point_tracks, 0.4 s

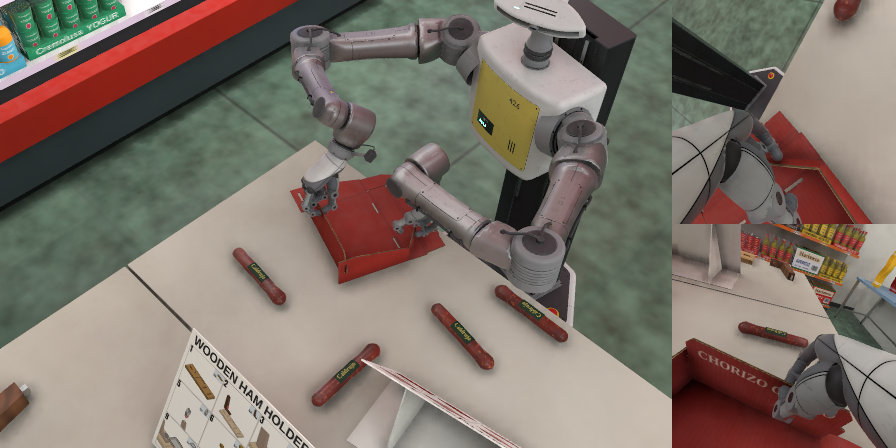R -24 -28 1893, 12 80 59, -92 31 -23, 0, tips 21 56 119, 19 70 122, 7 48 68, -11 47 60. L 173 24 1900, -57 63 54, -75 -13 -65, 28, tips 15 -20 122, 17 -81 124, 7 -47 80, -11 -44 72. Base. Camera 1512, 0 -65 -76
0: (318.5, 169.3, 1.823)
1: (328.9, 210.0, 1.896)
2: (321.2, 212.6, 1.891)
3: (0.021, 0.056, 0.119)
4: (0.019, 0.070, 0.122)
5: (0.007, 0.048, 0.068)
6: (-0.011, 0.047, 0.060)
10: (438.6, 200.9, 1.836)
11: (400.0, 231.7, 1.884)
12: (413.6, 234.0, 1.915)
13: (0.015, -0.020, 0.122)
14: (0.017, -0.081, 0.124)
15: (0.007, -0.047, 0.080)
16: (-0.011, -0.044, 0.072)
base: (0.000, 0.000, 0.000)

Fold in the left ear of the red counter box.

0: (318.2, 172.3, 1.828)
1: (329.1, 212.6, 1.901)
2: (321.4, 215.2, 1.896)
3: (0.022, 0.071, 0.110)
4: (0.022, 0.051, 0.113)
6: (-0.011, 0.047, 0.061)
10: (408.9, 207.4, 1.823)
11: (370.9, 238.2, 1.872)
12: (385.0, 240.4, 1.903)
13: (0.014, -0.021, 0.123)
14: (0.016, -0.081, 0.124)
16: (-0.011, -0.044, 0.071)
